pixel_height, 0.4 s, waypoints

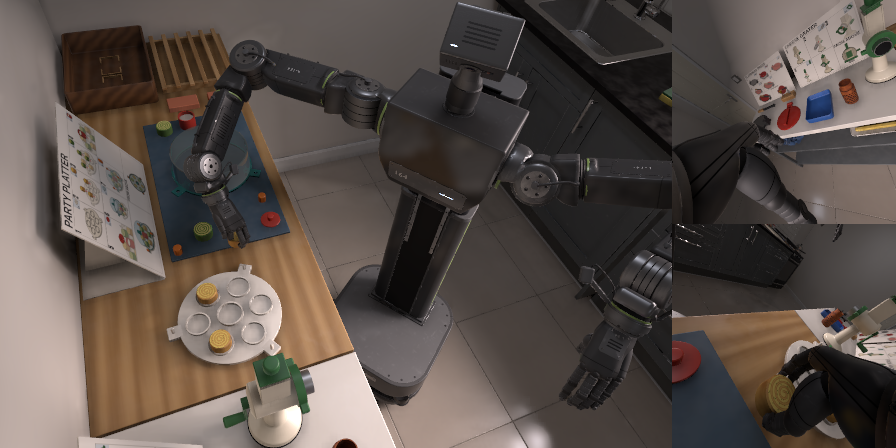R -177 997 742, 0 100 1, 65 0 -76, 41, tips 12 12 104, 20 65 105, 5 65 105, -8 34 49, -18 34 44. L 458 750 307, 0 100 0, 52 0 85, 81, tips 13 10 103, 18 -89 104, 3 -90 105, -11 -90 102, -24 -88 86. Base. Camera 1062, 6 78 62, 100 -8 0

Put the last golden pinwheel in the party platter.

R247272064499500500485t501514498i499493499m500493499r499501499l500500500 L574371312500500500500 B500501500
